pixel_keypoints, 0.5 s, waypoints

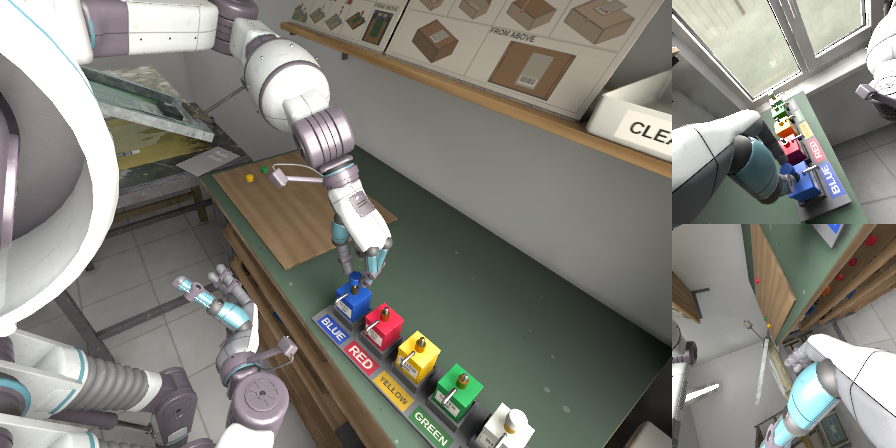R -242 101 642, -69 -72 7, 9 2 100, 119, tips 21 -14 152, 30 130 154, 6 130 155. L 39 90 645, -3 77 63, -71 -46 53, 8, tips 23 -38 153, 24 -77 154, 9 -55 79. Base. Camera 1395, 3 -77 -63

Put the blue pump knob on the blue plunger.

R411653500t500500500i500500500m500500500 L525503511515572506523581513t501487496i502512496m500500500 B500500500
